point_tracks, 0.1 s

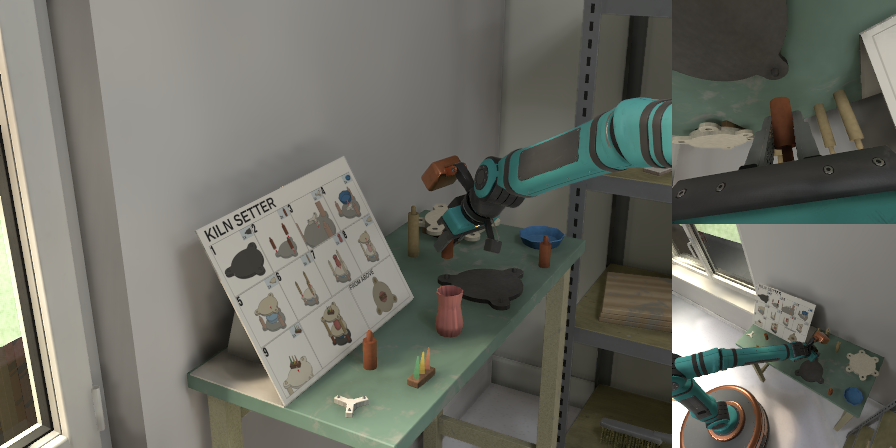R 223 39 1775, -37 52 77, -80 24 -54, 22. Camera 789, -3 -93 -37
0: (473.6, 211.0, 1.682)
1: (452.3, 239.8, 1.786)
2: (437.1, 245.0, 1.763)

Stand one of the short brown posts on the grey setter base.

0: (473.9, 212.6, 1.684)
1: (448.8, 242.7, 1.782)
2: (441.5, 245.2, 1.771)
